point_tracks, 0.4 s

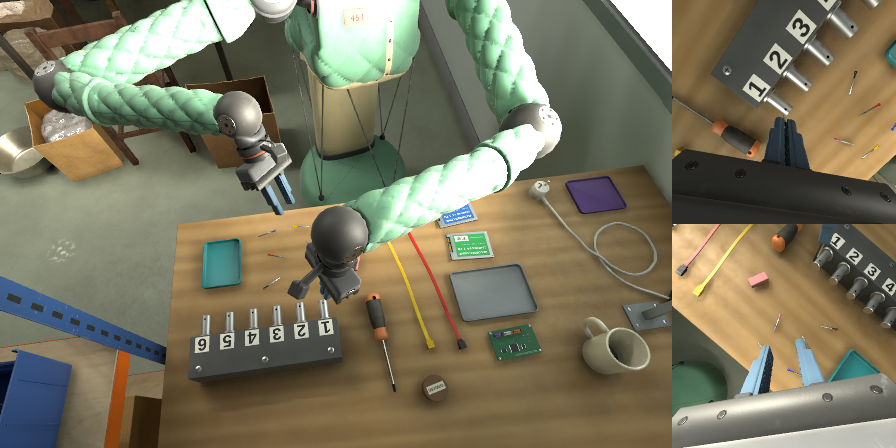R -115 -43 806, 34 78 53, -51 62 -59, 30. L -18 134 732, -11 57 81, -54 -72 43, 2. Camera 815, -3 -48 -88
0: (258.1, 155.4, 0.742)
1: (289.2, 196.6, 0.821)
2: (275.6, 210.1, 0.791)
10: (332.5, 261.3, 0.634)
11: (323.2, 285.9, 0.737)
12: (329.2, 294.9, 0.727)

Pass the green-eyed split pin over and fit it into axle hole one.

0: (258.1, 155.4, 0.742)
1: (289.1, 196.6, 0.821)
2: (275.6, 210.1, 0.791)
10: (328.6, 263.8, 0.634)
11: (320.1, 288.6, 0.736)
12: (325.5, 296.7, 0.728)
